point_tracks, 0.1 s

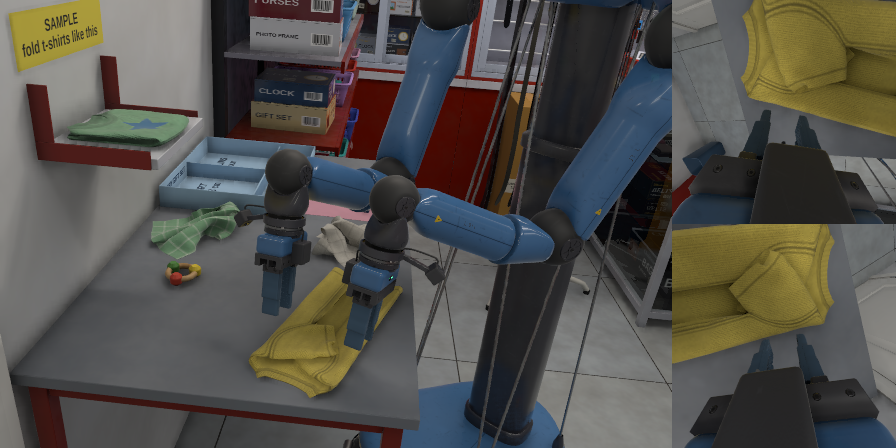R -99 134 1001, -10 98 19, -37 14 -92, 36. L 37 176 936, -22 95 24, 38 -14 92, 37. Base. Camera 1443, 7 -90 -43
0: (282.3, 233.3, 0.978)
1: (283.9, 298.3, 1.027)
2: (268.4, 307.0, 0.975)
10: (376.8, 263.8, 0.908)
11: (364.5, 329.0, 0.962)
12: (352.1, 340.3, 0.910)
base: (0.000, 0.000, 0.000)

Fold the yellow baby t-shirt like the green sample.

0: (275.3, 242.1, 0.956)
1: (280.1, 305.4, 1.013)
2: (263.0, 317.5, 0.959)
10: (369.4, 272.1, 0.888)
11: (358.8, 335.0, 0.950)
12: (345.6, 349.3, 0.899)
base: (0.000, 0.000, 0.001)
